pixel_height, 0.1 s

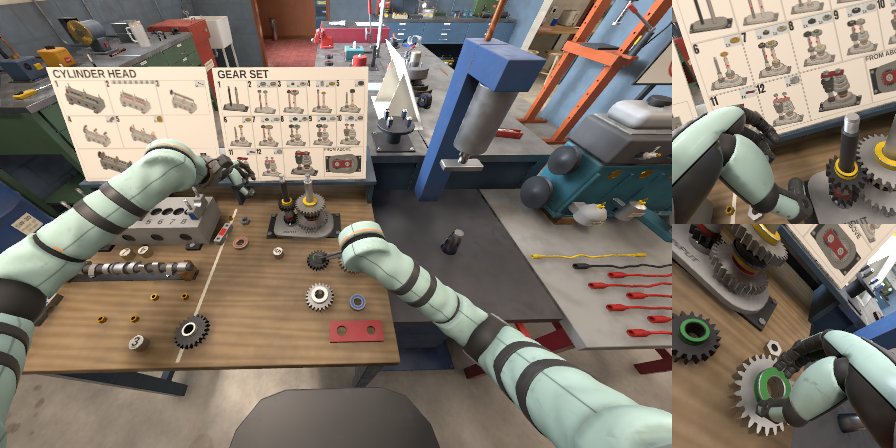R 48 485 319, -1 100 0, 14 0 99, 33, tips 14 16 105, 20 61 105, 6 62 105. L -209 373 459, 54 84 11, 19 0 -98, 27, tips 13 -12 91, 13 -67 92, 5 -37 63. Base. Head -1 41. Camera 548, 0 75 66, 100 0 0

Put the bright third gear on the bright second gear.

R349242096500498500485t504536486i498482495m498481493 L254186175500500500501t500500500i501500500m500500500 B500500500
